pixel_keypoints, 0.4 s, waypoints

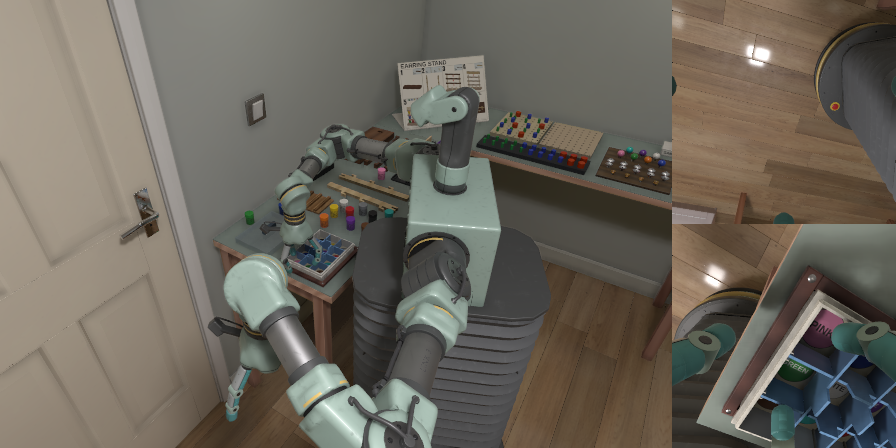R -110 108 1400, 3 80 59, 57 -50 65, 73, tips 0 -44 147, 38 21 147, -40 22 148. L -106 274 810, 2 80 60, -18 -59 79, 142, tips 0 82 147, 71 -41 147, -71 -41 147. Base. Camera 966, -2 -80 -60

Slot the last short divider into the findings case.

R459508504453568506471545501t500500500i500500500m503500498 L430668500434681500441801500 B500500500
